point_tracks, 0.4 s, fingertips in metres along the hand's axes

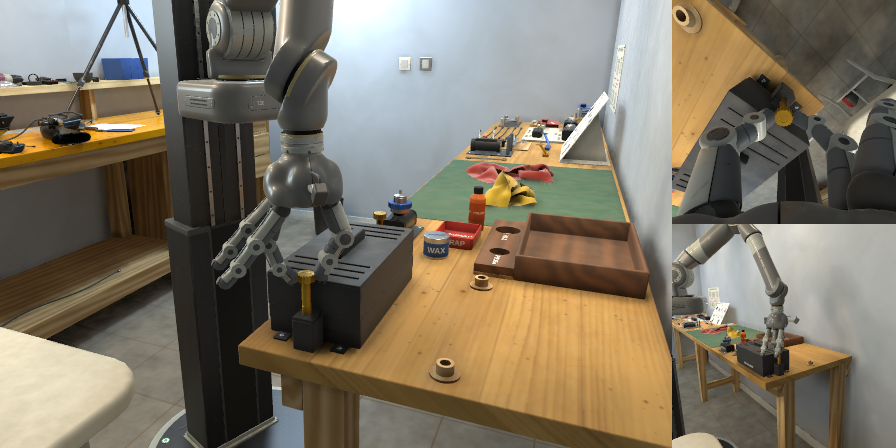R -46 67 805, 0 95 30, -97 8 -23, 22, tips 0 -24 176, 30 119 162, 0 21 179, -30 124 158. Base. Camera 440, 0 -95 -30
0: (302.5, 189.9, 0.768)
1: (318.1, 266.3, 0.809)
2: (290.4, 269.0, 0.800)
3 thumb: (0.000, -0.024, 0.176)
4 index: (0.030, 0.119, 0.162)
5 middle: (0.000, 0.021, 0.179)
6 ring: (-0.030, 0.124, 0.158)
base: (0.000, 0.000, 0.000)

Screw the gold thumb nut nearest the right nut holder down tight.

0: (302.5, 190.6, 0.769)
1: (311.6, 268.5, 0.804)
2: (297.2, 268.2, 0.806)
3 thumb: (0.000, 0.012, 0.157)
4 index: (0.030, 0.113, 0.167)
5 middle: (0.000, -0.031, 0.144)
6 ring: (-0.030, 0.114, 0.166)
